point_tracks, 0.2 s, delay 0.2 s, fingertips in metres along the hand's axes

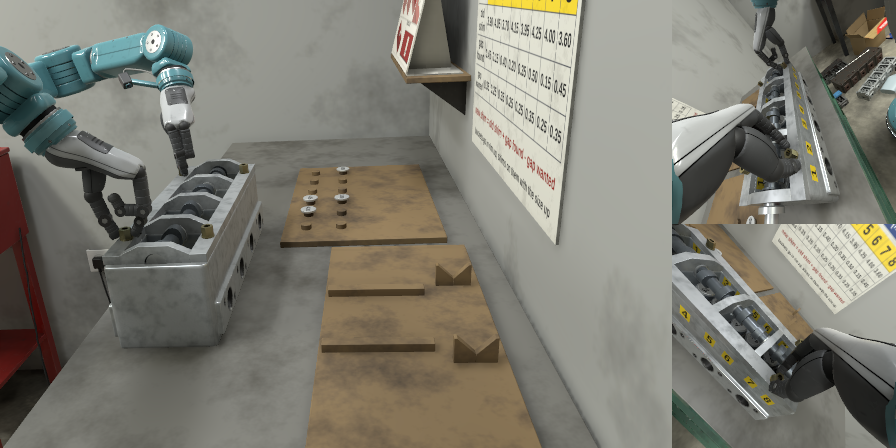R -281 5 771, 4 93 38, 99 -8 9, 4, tips 15 33 125, 16 60 126, 7 44 74. L -275 -104 1037, 5 93 38, -35 -34 87, 10, tips 16 -29 124, 15 -65 125, 6 -43 74. Base. Camera 430, -4 -93 -38
0: (107.0, 138.5, 0.726)
1: (114.8, 227.7, 0.770)
2: (133.2, 226.2, 0.772)
3 thumb: (0.015, 0.033, 0.125)
4 index: (0.016, 0.060, 0.126)
5 middle: (0.007, 0.044, 0.074)
10: (170.9, 97.2, 0.992)
11: (180.4, 162.7, 1.051)
12: (182.4, 166.9, 1.024)
13 thumb: (0.016, -0.029, 0.124)
14 index: (0.015, -0.065, 0.125)
15 middle: (0.006, -0.043, 0.074)
base: (0.000, 0.000, 0.000)

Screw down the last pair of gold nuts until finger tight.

0: (107.1, 138.2, 0.725)
1: (116.6, 227.0, 0.771)
2: (131.5, 226.5, 0.770)
3 thumb: (0.017, 0.052, 0.117)
4 index: (0.019, 0.043, 0.119)
5 middle: (0.007, 0.044, 0.068)
10: (171.0, 97.3, 0.992)
11: (180.5, 162.8, 1.050)
12: (182.5, 167.0, 1.024)
